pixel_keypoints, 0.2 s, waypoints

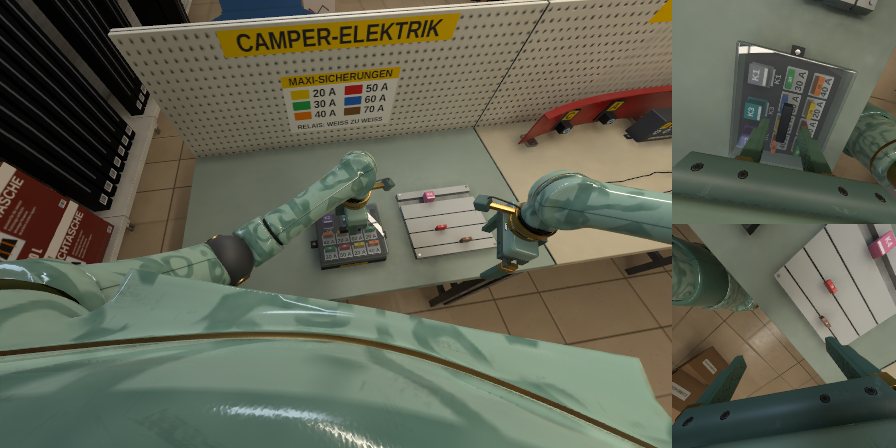R 346 61 551, -1 47 88, 30 -84 45, 110. L 41 -2 657, 0 47 88, 15 87 -47, 40. Base. Camera 685, 0 -47 -88

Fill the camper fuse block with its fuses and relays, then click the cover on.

L516448443515504451511475453 B500500500
